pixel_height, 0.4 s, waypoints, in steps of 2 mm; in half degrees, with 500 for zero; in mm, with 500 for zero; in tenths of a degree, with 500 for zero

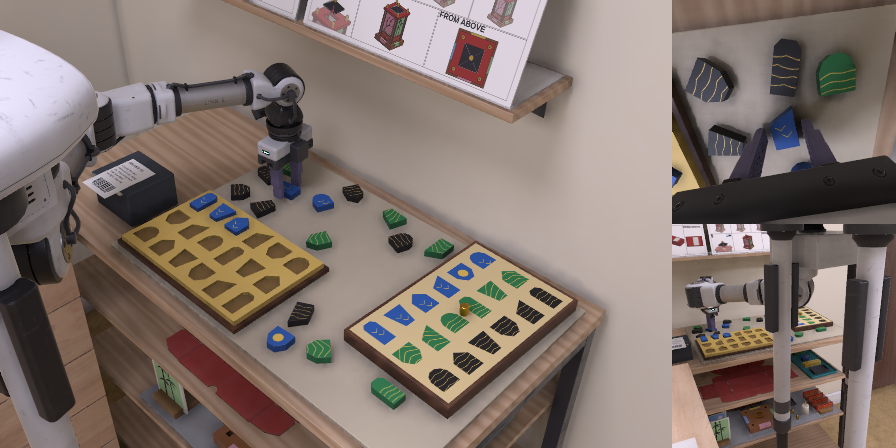R -92 894 1295, 0 100 0, 61 0 80, 44. Base. Camera 1722, 0 61 79, 100 -1 0

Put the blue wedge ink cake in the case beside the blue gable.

R287185414500499500477 B500500500
